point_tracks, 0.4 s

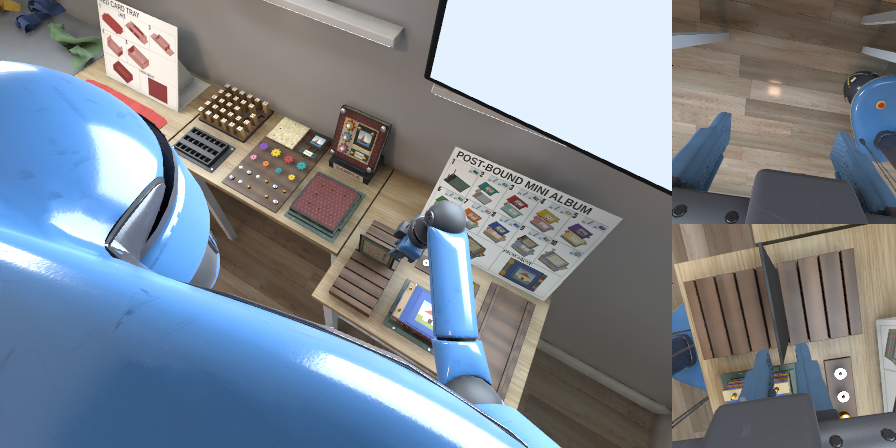R 158 65 831, -23 33 92, 52 -75 40, 23. L -467 -93 887, 0 47 88, 84 47 -25, 94. Base. Camera 938, 0 -47 -88
0: (419.3, 234.6, 0.721)
1: (393.3, 255.1, 0.823)
2: (400.8, 241.9, 0.840)
10: (140.3, 160.3, 0.782)
11: (178.6, 198.2, 0.873)
12: (148.8, 179.5, 0.902)
base: (0.000, 0.000, 0.000)

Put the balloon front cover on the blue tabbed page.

0: (412.5, 239.0, 0.751)
1: (388.3, 258.2, 0.853)
2: (395.6, 245.4, 0.870)
